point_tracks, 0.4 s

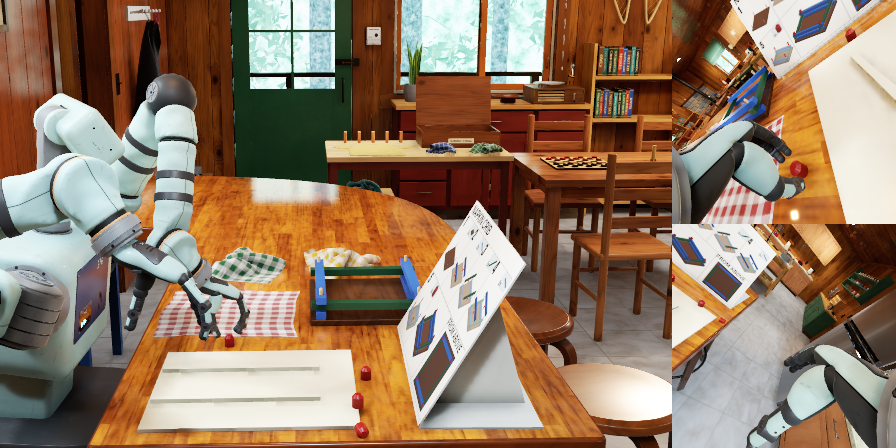R -210 127 1067, 1 97 25, 98 4 -20, 81, tips 13 -10 103, 18 89 104, 3 90 105. L -205 202 1627, 2 97 24, -86 14 -49, 30, tips 12 -18 104, 17 -61 105, 3 -61 105. Base. Camera 1626, 0 -97 -24
0: (161.5, 231.9, 1.037)
1: (129.2, 322.3, 1.077)
2: (205.2, 327.7, 1.057)
3: (0.013, -0.010, 0.103)
4: (0.018, 0.089, 0.104)
5: (0.003, 0.090, 0.105)
10: (223.7, 268.6, 1.599)
11: (214.8, 331.8, 1.615)
12: (239.1, 326.5, 1.639)
13: (0.012, -0.018, 0.104)
14: (0.017, -0.061, 0.105)
15: (0.003, -0.061, 0.105)
base: (0.000, 0.000, 0.000)

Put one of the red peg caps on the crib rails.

0: (161.6, 232.0, 1.038)
1: (129.3, 322.4, 1.077)
2: (205.3, 327.8, 1.057)
10: (225.5, 276.3, 1.601)
11: (215.7, 339.4, 1.616)
12: (240.0, 334.1, 1.642)
